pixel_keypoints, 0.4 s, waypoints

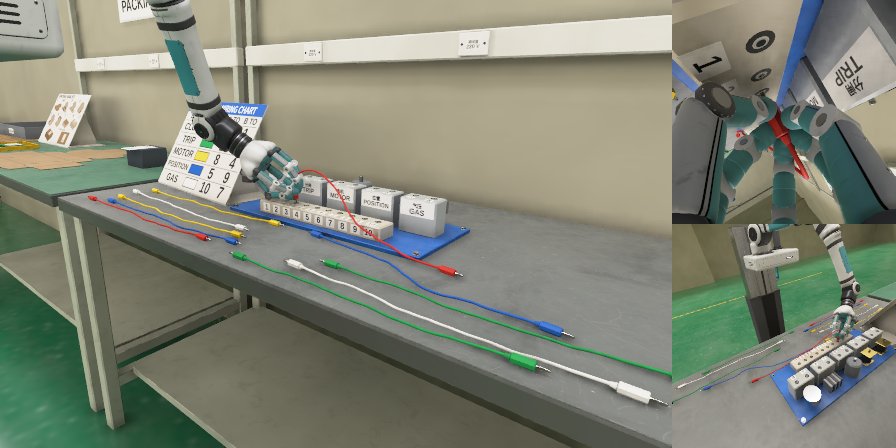R -97 -88 1049, 79 61 5, 59 -75 -30, 13, tips 0 -23 145, 10 -4 147, 6 7 145, -6 8 145, -11 -4 146. Camera 302, 2 -96 -29

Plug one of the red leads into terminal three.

R419400501454455502464436500t500520489i465512470m481476475r518474475l534512471
